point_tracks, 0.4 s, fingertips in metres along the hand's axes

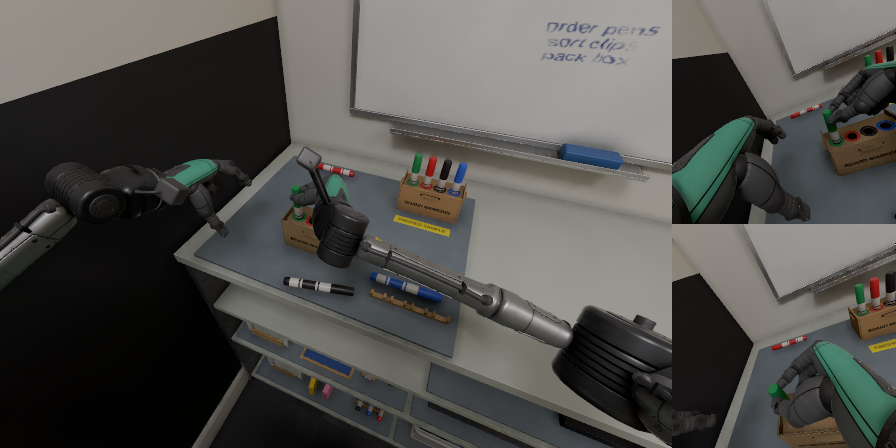R -68 -62 569, -70 -5 71, 62 -53 57, 5, tips 14 31 124, 16 57 126, 7 44 65, -10 42 57, -21 41 52. L -189 -35 538, 33 47 82, -21 88 -42, 91, tips 15 6 124, 23 -100 125, 6 -100 125, -10 -40 66, -21 -40 59. Base. Head -2 36. Camera 490, 0 -72 -69
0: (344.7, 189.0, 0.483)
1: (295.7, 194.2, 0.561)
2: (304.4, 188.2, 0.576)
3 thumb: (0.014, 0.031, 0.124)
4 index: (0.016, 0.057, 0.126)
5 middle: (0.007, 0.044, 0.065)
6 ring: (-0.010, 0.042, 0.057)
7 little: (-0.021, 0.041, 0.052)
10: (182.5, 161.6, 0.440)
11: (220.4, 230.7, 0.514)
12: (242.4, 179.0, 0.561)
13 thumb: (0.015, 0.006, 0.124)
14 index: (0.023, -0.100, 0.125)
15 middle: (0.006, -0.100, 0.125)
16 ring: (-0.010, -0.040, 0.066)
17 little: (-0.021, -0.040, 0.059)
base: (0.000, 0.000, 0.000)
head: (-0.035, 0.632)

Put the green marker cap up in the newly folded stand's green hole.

0: (344.7, 188.8, 0.483)
1: (295.4, 194.3, 0.561)
2: (304.8, 187.9, 0.576)
3 thumb: (0.013, 0.029, 0.124)
4 index: (0.015, 0.059, 0.126)
6 ring: (-0.010, 0.043, 0.057)
16 ring: (-0.010, -0.040, 0.065)
